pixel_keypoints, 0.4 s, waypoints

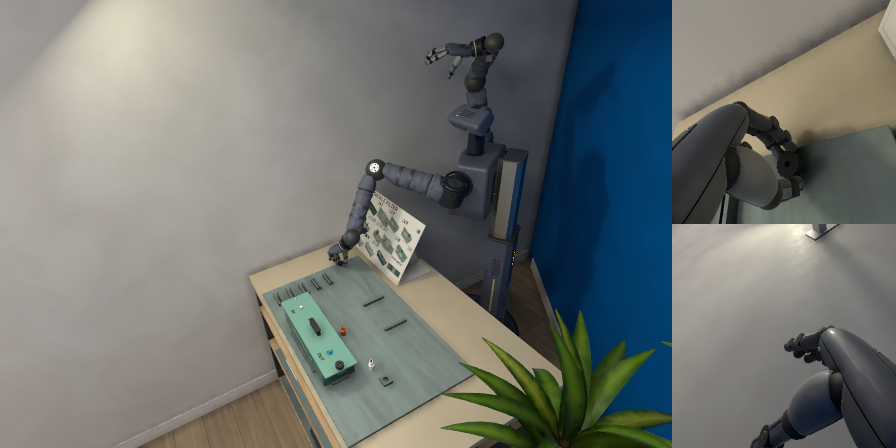R 418 -630 1652, -54 50 68, -84 -37 -39, 96, tips 15 -12 123, 21 106 124, 4 106 125, -13 107 122, -28 104 102. L 22 183 1934, 9 84 53, 72 31 -62, 25, tips 15 -24 125, 24 -64 126, 7 -65 126, -10 -40 66, -22 -39 60. Base. Camera 1219, -10 -84 -53

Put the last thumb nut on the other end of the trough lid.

R623233500t500500500 L495525474500557478495555471t501480495i498508497m499510496r500500495l502500496 B500500500
